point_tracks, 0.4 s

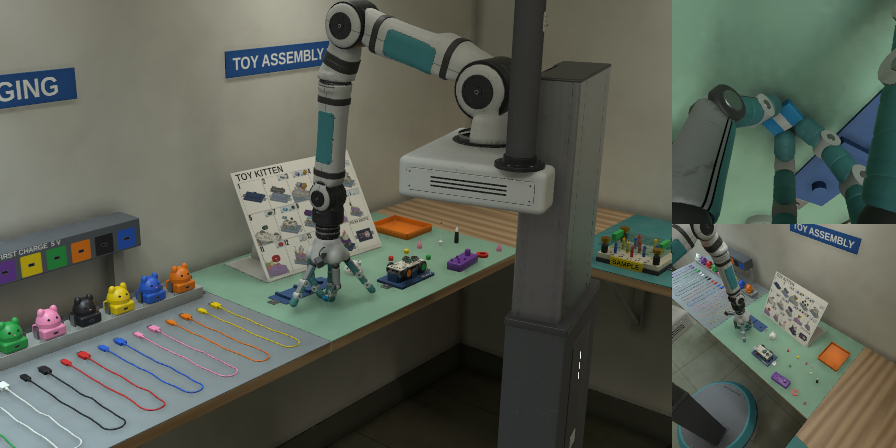R -20 172 2083, 0 95 30, -42 -28 86, 19, tips 0 -17 146, 105 -34 136, 10 14 147, -10 15 146, -104 -34 137. Base. Camera 811, 0 -95 -30
0: (326.8, 246.7, 2.047)
1: (330.0, 295.5, 2.067)
2: (323.4, 290.1, 2.100)
3: (0.000, -0.017, 0.146)
4: (0.105, -0.034, 0.136)
5: (0.010, 0.014, 0.147)
6: (-0.010, 0.015, 0.146)
7: (-0.104, -0.034, 0.137)
base: (0.000, 0.000, 0.000)

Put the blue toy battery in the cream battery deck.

0: (330.8, 235.8, 2.044)
1: (332.1, 283.9, 2.069)
2: (329.4, 280.3, 2.091)
3: (0.000, -0.010, 0.143)
4: (0.101, -0.032, 0.139)
5: (0.007, 0.009, 0.144)
6: (-0.008, 0.010, 0.144)
7: (-0.101, -0.033, 0.140)
